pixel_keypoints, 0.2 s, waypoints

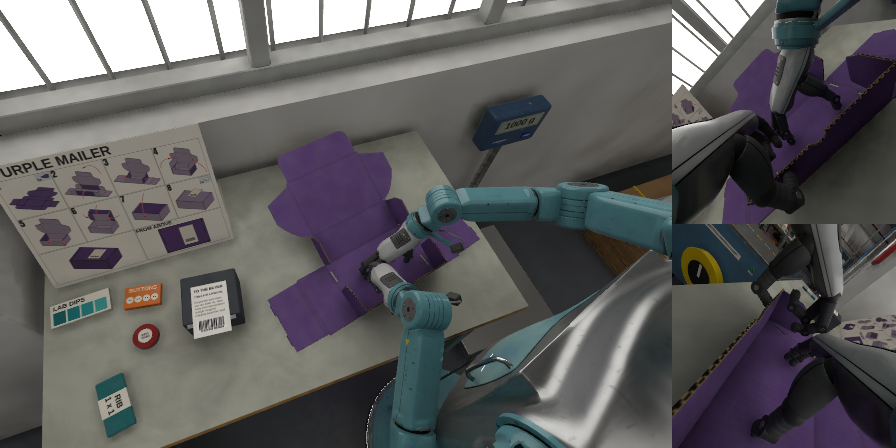R 127 106 958, -8 52 85, -91 32 -27, 96, tips 17 -8 122, 21 106 124, 5 106 126. L 104 156 879, -7 48 87, 48 78 -40, 26, tips 15 -18 106, 16 -74 108, 6 -43 74. Base. Camera 881, 5 -52 -85

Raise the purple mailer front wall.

R560532510570554507532577512t501500500i500501500m502495501 L553572502548612503539591500t500500500i501505500m500500499 B500500500
